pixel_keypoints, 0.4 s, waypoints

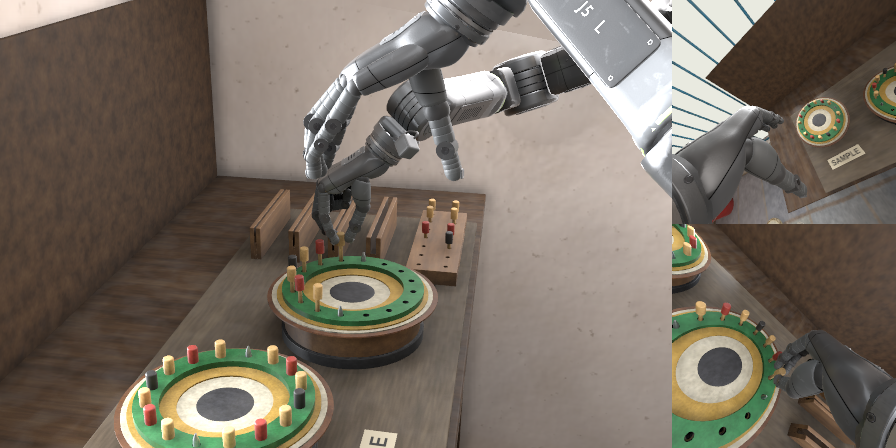R 8 15 1231, -3 92 38, -100 -4 2, 6, tips 15 36 125, 24 57 126, 7 57 125, -10 40 61, -21 40 56. L 45 -54 716, 0 92 39, 98 8 -20, 96, tips 15 12 123, 21 -106 124, 4 -106 125, -13 -107 122, -28 -104 102. Base. Camera 620, 0 -92 -39

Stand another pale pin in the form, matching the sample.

R507410502511521503498520503t501506498i500498499m500498499r500500500l501500500 L552204500 B500500500
